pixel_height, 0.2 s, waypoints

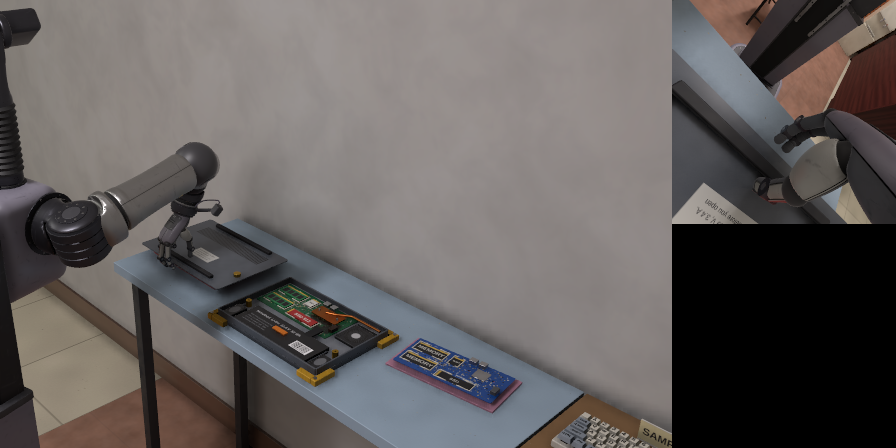R -353 946 1790, 17 97 18, -73 24 -64, 41, tips 13 13 104, 20 66 106, 5 66 105, -8 33 56. Base. Camera 991, 1 43 90, 100 -3 0

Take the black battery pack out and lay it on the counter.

R179249070500499499501t500499501i501500500m501501500r500500500 B500500500
